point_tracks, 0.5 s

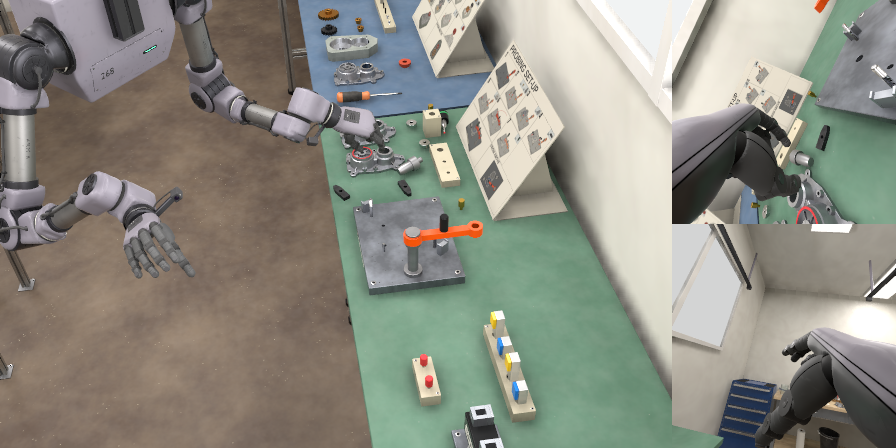R -274 74 1380, 63 74 -24, -12 -21 -97, 96, tips 15 -12 123, 26 105 124, 5 106 125, -16 106 122, -40 102 103. L 90 -199 2050, 36 45 82, -92 5 39, 26, tips 15 -18 124, 23 -74 126, 5 -44 74, -11 -40 66, -27 -38 60. Base. Camera 1333, -7 -75 -66
0: (139.8, 214.7, 1.409)
1: (188.6, 270.3, 1.437)
2: (167.8, 260.0, 1.324)
3: (0.015, -0.012, 0.123)
4: (0.026, 0.105, 0.124)
5: (0.005, 0.106, 0.125)
6: (-0.016, 0.106, 0.122)
7: (-0.040, 0.102, 0.103)
10: (353.8, 121.0, 1.952)
11: (361.6, 147.2, 2.059)
12: (378.0, 145.7, 2.041)
13: (0.015, -0.018, 0.124)
14: (0.023, -0.074, 0.126)
15: (0.005, -0.044, 0.074)
16: (-0.011, -0.040, 0.066)
17: (-0.027, -0.038, 0.060)
base: (0.000, 0.000, 0.000)

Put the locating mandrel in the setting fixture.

0: (139.6, 214.9, 1.409)
1: (188.6, 270.3, 1.437)
2: (167.8, 260.1, 1.324)
10: (370.7, 143.5, 1.996)
11: (388.4, 151.6, 2.105)
12: (401.6, 157.3, 2.078)
17: (-0.027, -0.037, 0.060)
